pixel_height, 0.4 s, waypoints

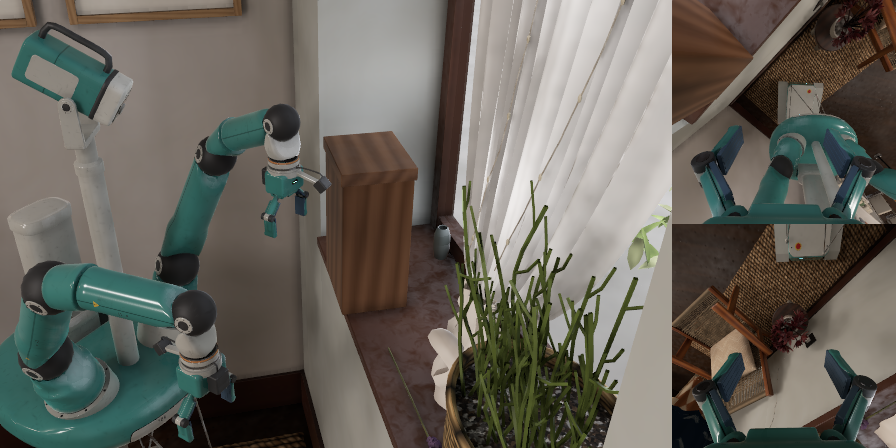R -224 899 850, 0 100 0, 54 0 84, 96. L -106 738 1241, 0 100 0, -54 0 -84, 96. Camera 1011, 0 51 86, 100 0 0

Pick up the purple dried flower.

R205397161 L285204322500500500500
